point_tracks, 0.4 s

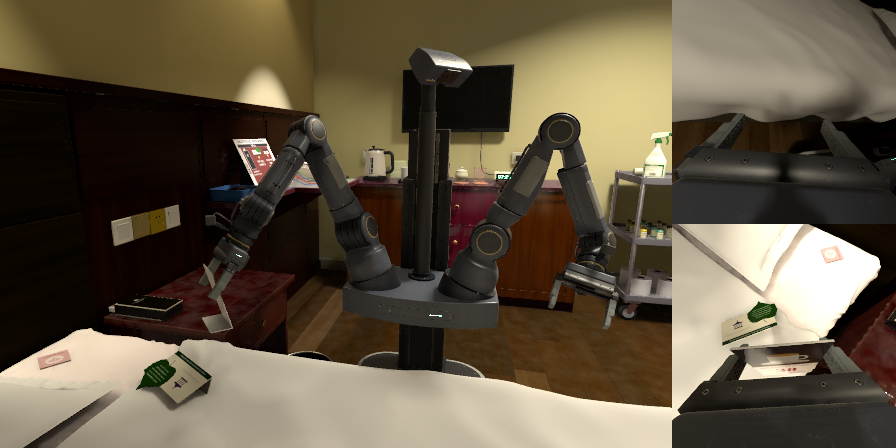R -313 156 1027, -51 85 -11, -48 -18 86, 100. L 590 216 1007, -48 75 -46, -87 -33 37, 110. Base. Camera 559, -1 -98 -21
0: (234.4, 244.5, 1.040)
1: (214.0, 294.0, 0.975)
2: (203.5, 279.1, 1.078)
10: (587.9, 272.2, 1.062)
11: (549.5, 301.1, 1.031)
12: (607.6, 323.2, 0.983)
base: (0.000, 0.000, 0.000)

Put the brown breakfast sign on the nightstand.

0: (221.3, 236.3, 1.121)
1: (198.4, 280.8, 1.063)
2: (195.2, 267.6, 1.168)
10: (587.8, 272.1, 1.062)
11: (549.5, 301.0, 1.031)
12: (607.5, 323.1, 0.983)
